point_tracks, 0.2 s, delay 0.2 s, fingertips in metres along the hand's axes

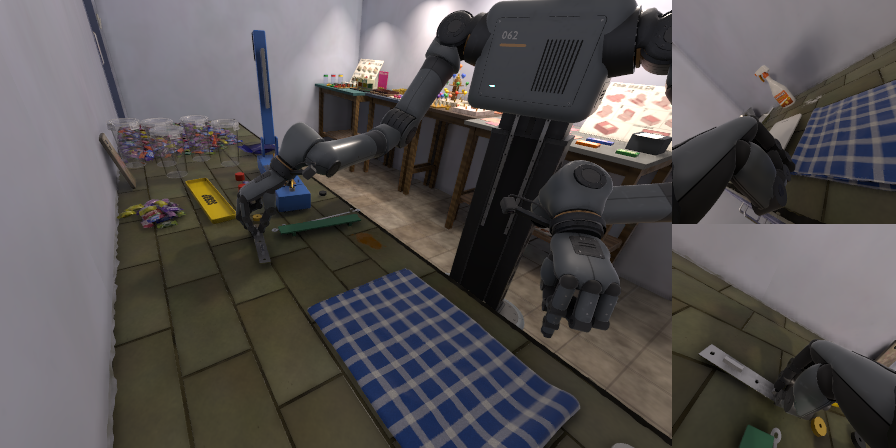R -183 8 712, -8 90 42, -95 5 -31, 0, tips 16 39 123, 24 55 124, 6 56 124, -13 42 57. L 303 144 423, -14 97 19, 29 -14 95, 0, tips 24 -44 81, 24 -47 124, 6 -44 75, -13 -41 67. Base. Camera 395, 4 -86 -50
0: (255.2, 176.7, 0.662)
1: (260.9, 226.2, 0.715)
2: (252.1, 226.7, 0.709)
3 thumb: (0.016, 0.039, 0.123)
4 index: (0.024, 0.055, 0.124)
5 middle: (0.006, 0.056, 0.124)
6 ring: (-0.013, 0.042, 0.057)
10: (578.5, 244.2, 0.400)
11: (550.3, 323.7, 0.433)
12: (555.8, 330.3, 0.414)
13 thumb: (0.024, -0.044, 0.081)
14 index: (0.024, -0.047, 0.124)
15 middle: (0.006, -0.044, 0.075)
16 ring: (-0.013, -0.041, 0.067)
base: (0.000, 0.000, 0.000)

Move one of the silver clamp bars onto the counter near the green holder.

0: (256.0, 179.2, 0.665)
1: (262.2, 228.3, 0.718)
2: (252.1, 228.9, 0.711)
3 thumb: (0.016, 0.038, 0.123)
4 index: (0.024, 0.057, 0.124)
5 middle: (0.006, 0.058, 0.124)
6 ring: (-0.014, 0.042, 0.057)
10: (579.6, 243.8, 0.400)
11: (551.2, 323.4, 0.432)
12: (556.8, 330.1, 0.413)
14 index: (0.023, -0.047, 0.124)
